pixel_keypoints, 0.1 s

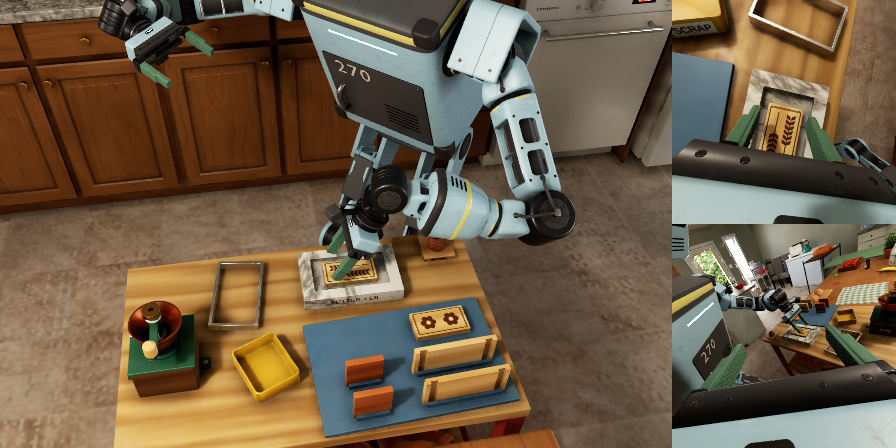R -304 -324 1353, 77 57 -28, -63 64 -45, 110. L 0 76 1346, -48 67 56, -15 -70 70, 63. Base. Camera 1081, 0 -70 -71

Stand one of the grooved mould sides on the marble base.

R311220500 L541486467507526470514572468 B500500500
